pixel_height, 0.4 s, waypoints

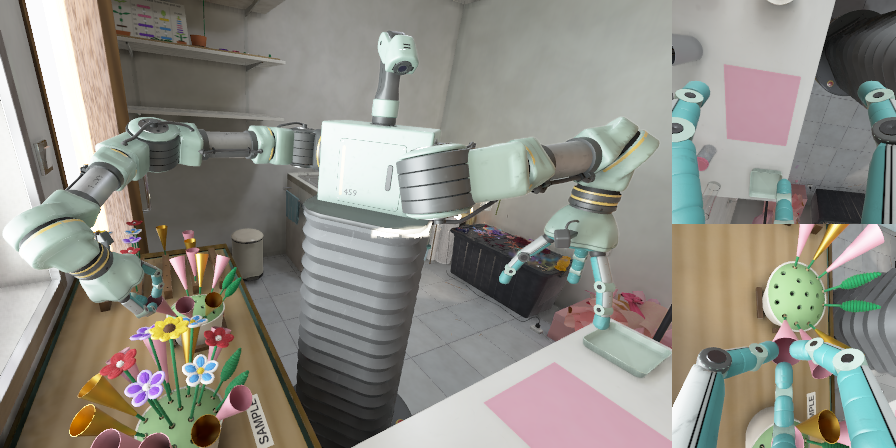R -349 398 534, 16 82 55, 98 -18 -3, 14, tips 0 -14 144, 13 8 145, -14 8 145. L 407 266 462, 0 100 0, -92 0 38, 142, tips 0 82 147, 71 -41 147, -71 -41 147. Base. Camera 591, 3 36 93, 100 -8 0

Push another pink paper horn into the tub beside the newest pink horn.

R149299191501501500501t500498501i500499499m500500500 L557288325500500500500 B500500500
